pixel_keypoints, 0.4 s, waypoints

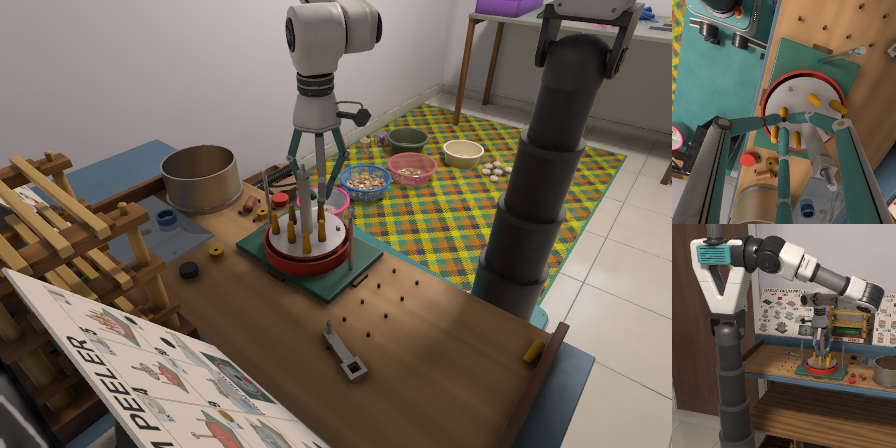R -30 -53 798, 1 80 61, -80 37 -47, 11, tips 0 -11 200, 10 6 200, -12 7 199. Base. Camera 567, -2 -80 -60

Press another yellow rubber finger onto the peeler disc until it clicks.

R481373502488456498480461505t500508500i492495500m507497500 B500500500
